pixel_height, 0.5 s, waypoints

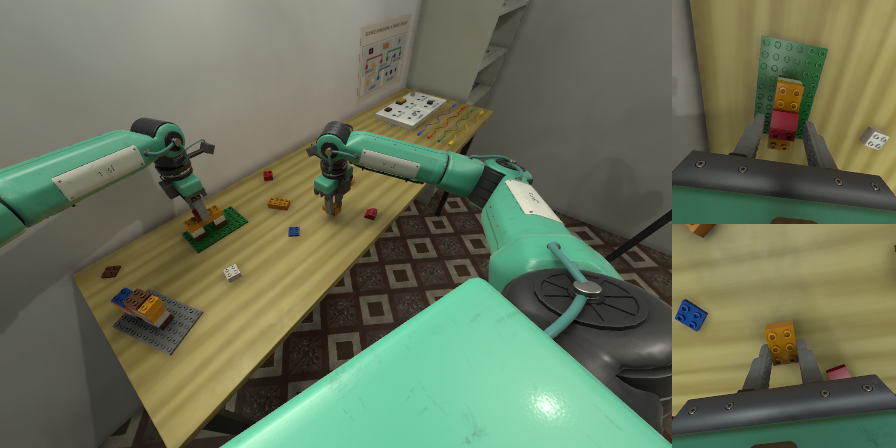R -5 502 532, -1 100 0, 61 0 79, 31. L -363 464 475, 0 100 0, 73 0 -68, 48. Base. Camera 548, 0 74 68, 100 0 0

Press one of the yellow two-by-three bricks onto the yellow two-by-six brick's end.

R287199082500572500469 L179209116500500500500 B500500500
